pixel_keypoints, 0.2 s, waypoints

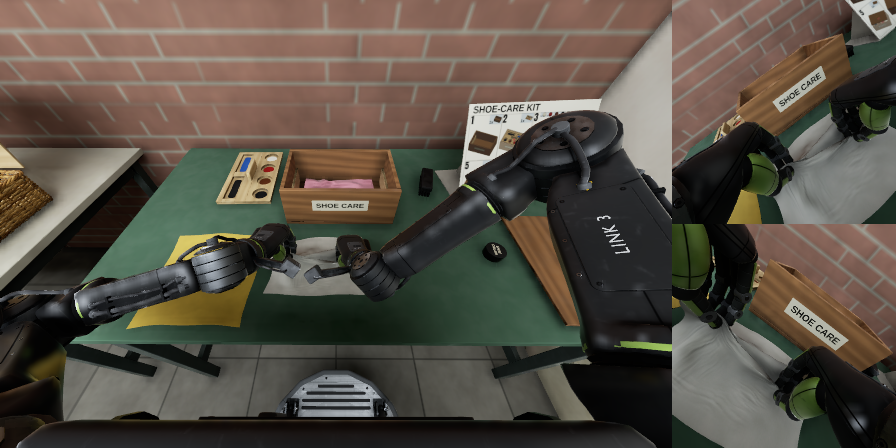R 15 103 591, -12 53 84, -11 -84 52, 2, tips 16 40 123, 21 57 125, 4 57 125, -13 54 121, -28 56 109. L -115 74 554, 15 50 85, -16 86 -48, 0, tips 16 -41 123, 21 -55 125, 4 -54 124, -12 -50 121, -27 -52 109. Base. Head 0 49. Camera 528, 0 -66 -75

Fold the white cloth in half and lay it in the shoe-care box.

R512525500505560504504553497t500503499i500497499m500499500r500498500l501498500 L434508501t501488496i499508497m499503499r500500500l500500500 B500500500
